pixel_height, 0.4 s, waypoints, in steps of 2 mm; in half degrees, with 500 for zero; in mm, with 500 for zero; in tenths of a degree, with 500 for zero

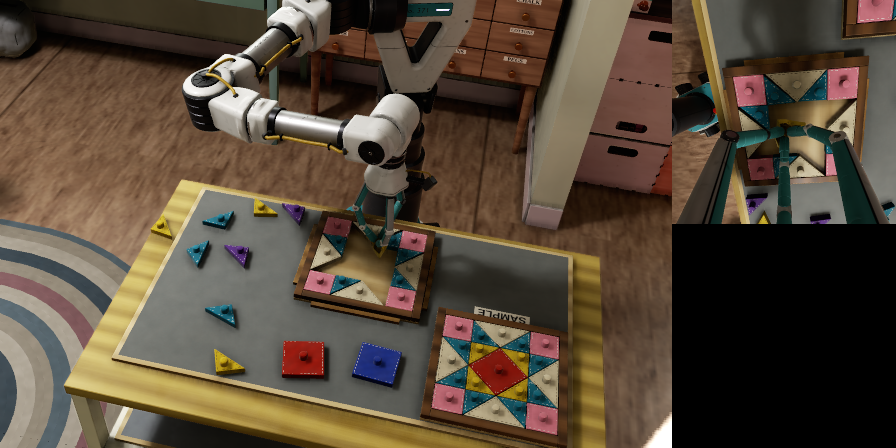R 139 1100 1116, 0 100 1, -73 0 -68, 4, tips 0 -6 199, 7 7 199, -7 5 200. Base. Camera 1992, 3 69 72, 100 -5 0

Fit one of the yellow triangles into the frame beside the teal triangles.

R386240439500481499507t500515494i483487492m520487491 B500500500
